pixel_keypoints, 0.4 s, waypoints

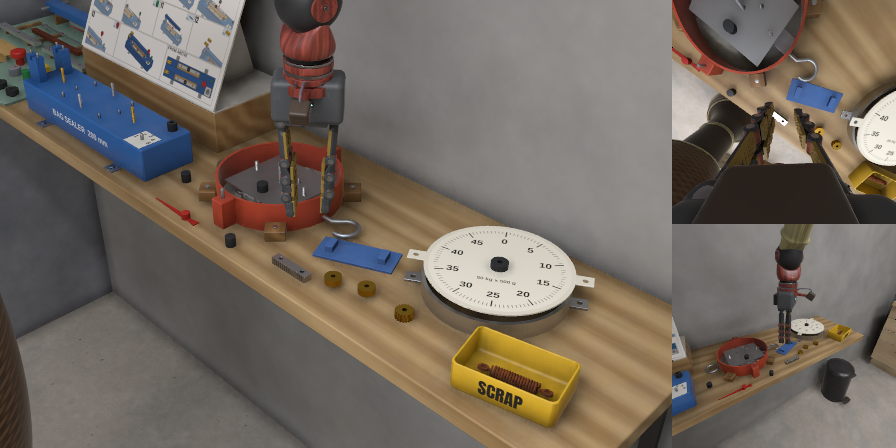R -37 -37 1192, -2 84 55, 100 4 -4, 32. Camera 723, 0 -84 -55

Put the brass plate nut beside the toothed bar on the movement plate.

R490374472475506458503483487
